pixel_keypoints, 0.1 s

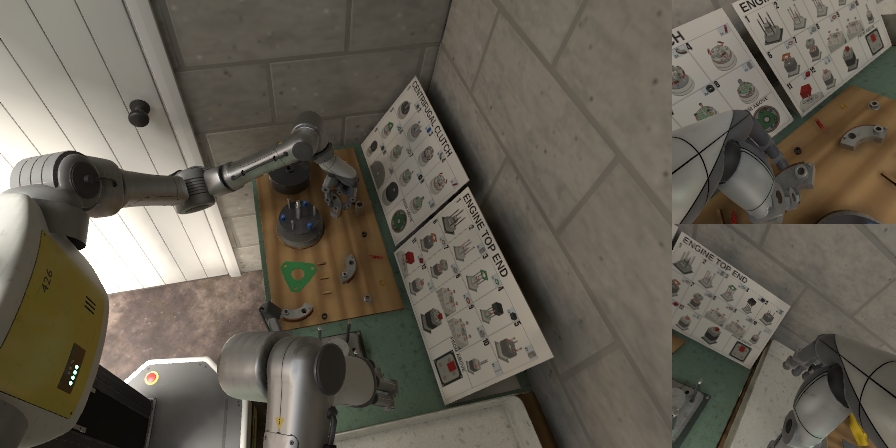R 15 262 667, -2 58 82, 100 -4 6, 104, tips 9 -10 133, 25 112 135, 7 113 135, -11 113 131. L 6 -55 1179, -15 75 65, -99 -15 -5, 11, tips 15 -31 134, 16 -69 135, 7 -47 69, -11 -45 61. Base. Camera 1041, 2 -57 -82

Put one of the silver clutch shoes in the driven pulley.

R512712500469750500547742500 L500403480493459479500458482t503473490i505527489m500499499r499498499 B500500500
